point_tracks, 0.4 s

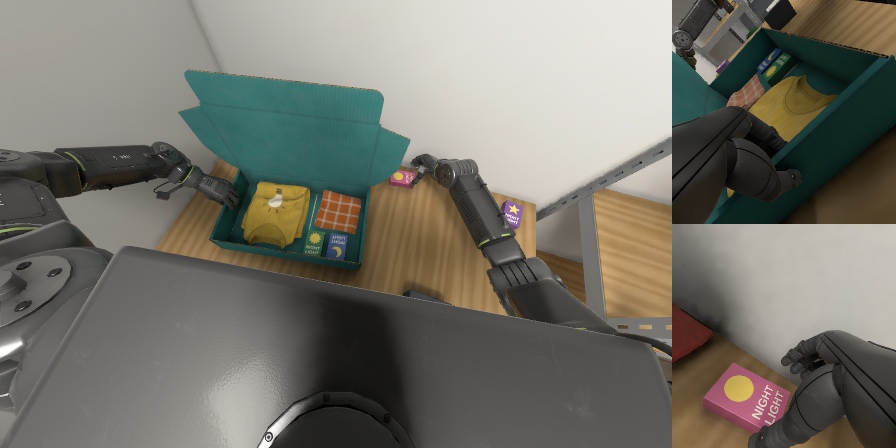R 262 -173 760, -32 27 91, 21 -91 35, 72, tips 12 -3 104, 18 82 106, 3 81 105, -11 82 102, -23 82 89. L -340 -60 709, 4 41 91, -98 -18 12, 5, tips 13 -32 104, 18 -49 106, 4 -49 104, -11 -49 102, -23 -48 92. Base. Camera 1490, 0 -40 -91
0: (438.5, 152.4, 0.651)
1: (411.0, 183.7, 0.744)
2: (413.5, 161.0, 0.776)
3: (0.012, -0.003, 0.104)
4: (0.018, 0.082, 0.106)
5: (0.003, 0.081, 0.105)
6: (-0.011, 0.082, 0.102)
7: (-0.023, 0.082, 0.089)
10: (206.2, 182.3, 0.600)
11: (223.9, 203.5, 0.711)
12: (231.2, 204.9, 0.708)
13: (0.013, -0.032, 0.104)
14: (0.018, -0.049, 0.106)
15: (0.004, -0.049, 0.104)
16: (-0.011, -0.049, 0.102)
17: (-0.023, -0.048, 0.092)
base: (0.000, 0.000, 0.000)

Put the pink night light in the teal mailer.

0: (432.0, 155.0, 0.672)
1: (406.1, 184.9, 0.765)
2: (408.7, 163.0, 0.797)
3: (0.012, -0.002, 0.104)
4: (0.018, 0.081, 0.106)
5: (0.003, 0.082, 0.105)
6: (-0.011, 0.081, 0.102)
10: (206.1, 182.2, 0.600)
11: (224.6, 203.5, 0.710)
12: (230.4, 204.6, 0.708)
13: (0.014, -0.046, 0.098)
14: (0.017, -0.041, 0.103)
15: (0.004, -0.046, 0.102)
16: (-0.011, -0.046, 0.101)
17: (-0.022, -0.046, 0.091)
